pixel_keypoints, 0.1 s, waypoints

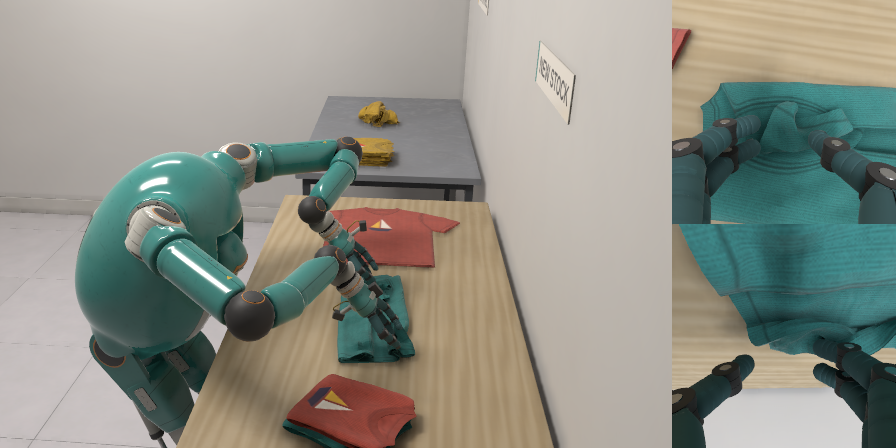R 132 253 1702, 62 73 29, 2 -38 93, 50, tips 0 -34 145, 12 33 146, -12 33 146. L 91 129 1960, 65 70 30, -1 39 -92, 41, tips 0 30 146, 12 -28 147, -12 -28 147. Base. Camera 945, 1 -92 -39

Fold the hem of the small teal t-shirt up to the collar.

R534590494556666495555640499t500499500i500500500m500500500 L512508493534572495533555498t500500500i500500500m500500500 B500500500
